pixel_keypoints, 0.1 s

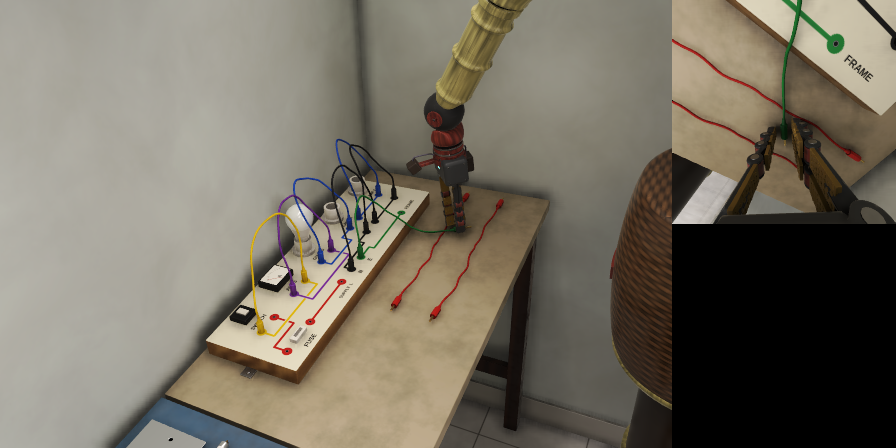R 277 -9 1505, 20 80 56, -16 -54 83, 25. Base. Camera 878, -9 -83 -55

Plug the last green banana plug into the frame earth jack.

R614431502 B500500500
